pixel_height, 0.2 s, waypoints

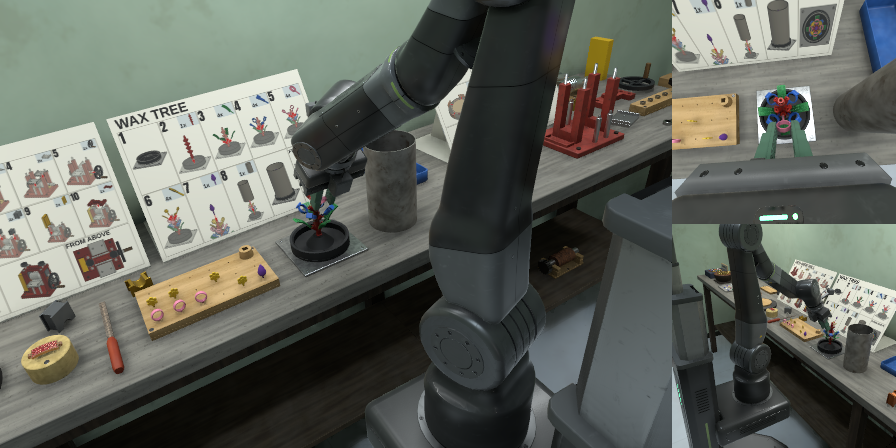R -71 455 785, -25 87 43, 87 0 49, 20. Base. Camera 584, -6 54 84, 99 10 0

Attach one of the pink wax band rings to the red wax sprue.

R322199128500500500480 B500500500
